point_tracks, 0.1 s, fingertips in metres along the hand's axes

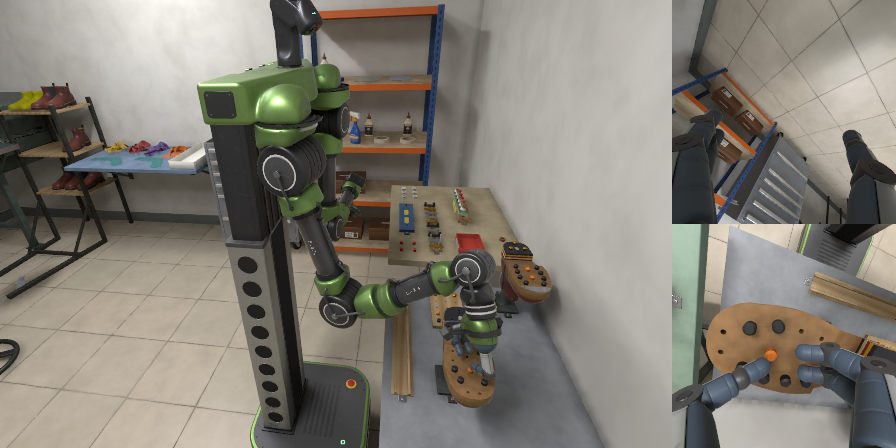R 300 310 813, 1 80 59, -22 -58 78, 24, tips 0 -22 129, 12 19 131, -12 20 130. L 49 -20 1738, 9 54 84, -78 56 -28, 126, tips 0 75 145, 12 -74 147, -12 -74 147. Base. Camera 1703, -3 -88 -48
0: (479.4, 326.4, 0.742)
1: (472.3, 368.7, 0.796)
2: (462.3, 351.6, 0.830)
3 thumb: (0.000, -0.022, 0.129)
4 index: (0.012, 0.019, 0.131)
5 middle: (-0.012, 0.020, 0.130)
10: (343.4, 204.4, 1.637)
11: (333.4, 227.4, 1.717)
12: (356.6, 210.5, 1.758)
13 thumb: (0.000, 0.075, 0.145)
14 index: (0.012, -0.074, 0.147)
15 middle: (-0.012, -0.074, 0.147)
base: (0.000, 0.000, 0.000)

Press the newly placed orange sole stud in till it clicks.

0: (479.9, 329.0, 0.740)
1: (469.7, 366.7, 0.805)
2: (460.3, 348.9, 0.836)
3 thumb: (0.000, -0.022, 0.130)
4 index: (0.012, 0.019, 0.130)
